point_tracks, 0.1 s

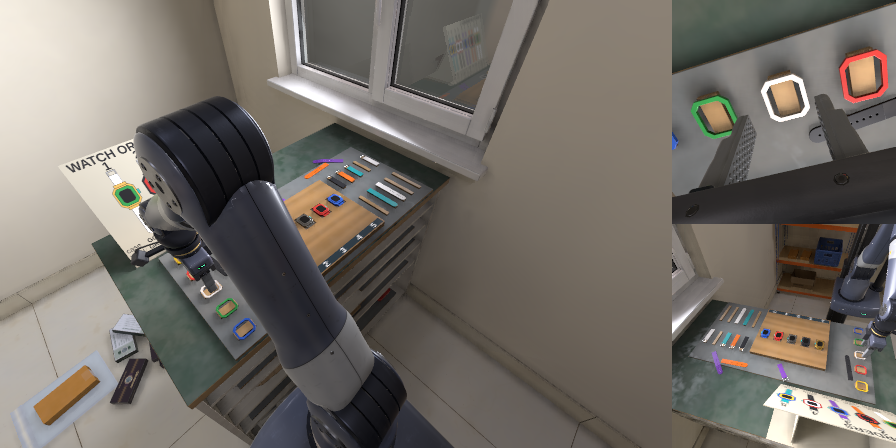R -314 133 709, 1 69 72, -72 -50 49, 52. Base. Head -43 46. Camera 1530, 0 -69 -72
0: (185.7, 246.6, 0.622)
1: (212.0, 287.4, 0.691)
2: (196.9, 269.7, 0.726)
base: (0.000, 0.000, 0.000)
head: (-0.759, 0.808)

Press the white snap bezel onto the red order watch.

0: (186.1, 246.2, 0.623)
1: (212.1, 287.2, 0.691)
2: (197.1, 269.4, 0.727)
